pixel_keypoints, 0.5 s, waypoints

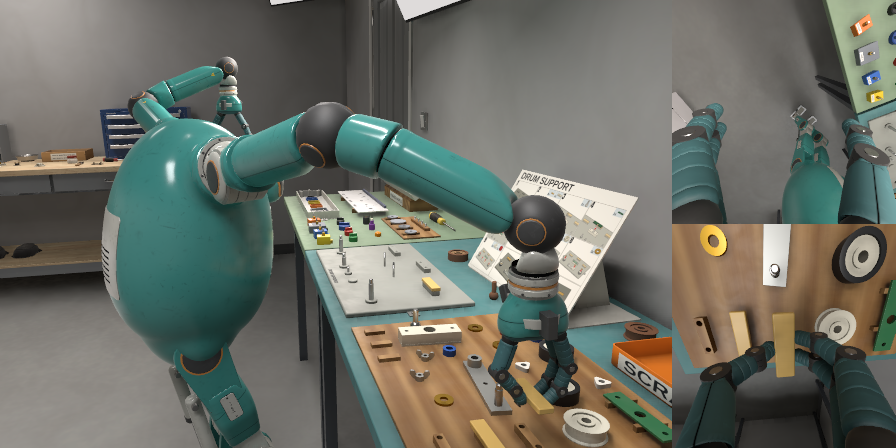R 261 226 703, 8 96 26, 98 -13 15, 15, tips 0 -16 144, 12 16 146, -12 16 146. L -359 -288 1799, 1 97 26, 94 8 -33, 126, tips 0 75 145, 12 -74 147, -12 -74 147. Base. Camera 469, -2 -97 -24

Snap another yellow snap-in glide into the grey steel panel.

R660548665655657661667654657t500536477i500468484m500468483 L393319500 B500500500
